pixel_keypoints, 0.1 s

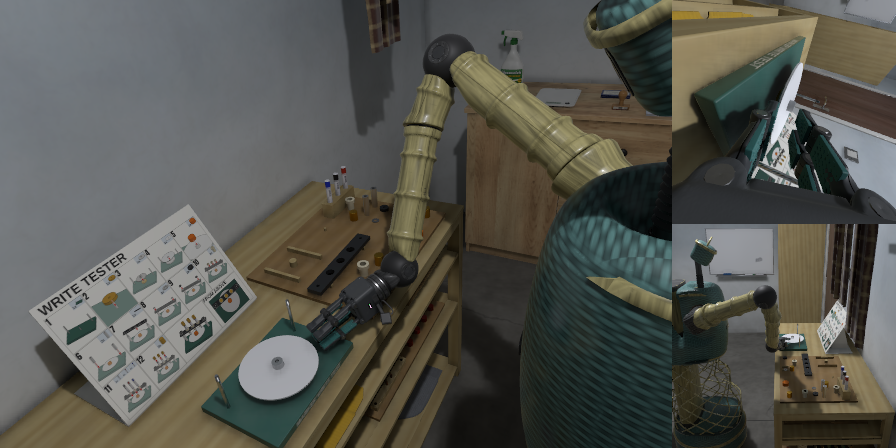R -30 238 1021, -77 59 -26, -33 -71 -62, 25. Base. Camera 794, -13 -84 -53

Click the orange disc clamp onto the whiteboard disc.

R539582516504642520496626520 B500500500
